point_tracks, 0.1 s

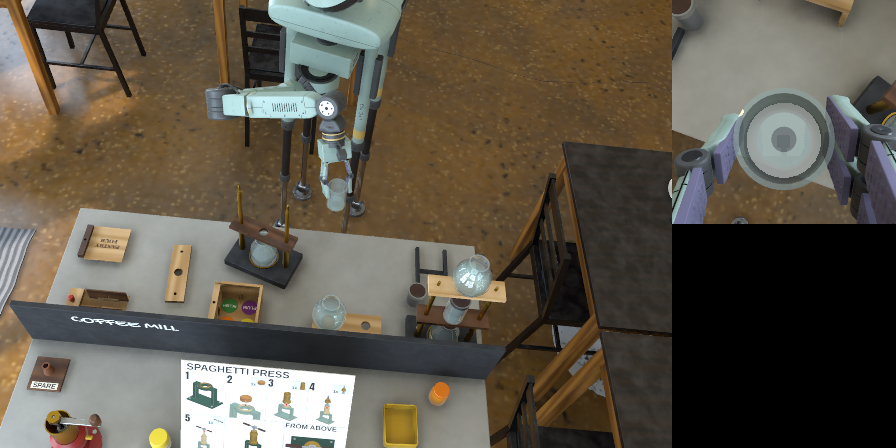R 5 -102 1835, 7 90 44, -96 18 -22, 54. Base. Camera 1730, 8 -58 -81
0: (333.6, 147.8, 1.783)
1: (349.0, 185.3, 1.843)
2: (324.2, 189.7, 1.827)
base: (0.000, 0.000, 0.000)

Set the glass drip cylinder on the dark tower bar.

0: (316.6, 147.5, 1.779)
1: (328.1, 187.0, 1.835)
2: (306.0, 188.2, 1.826)
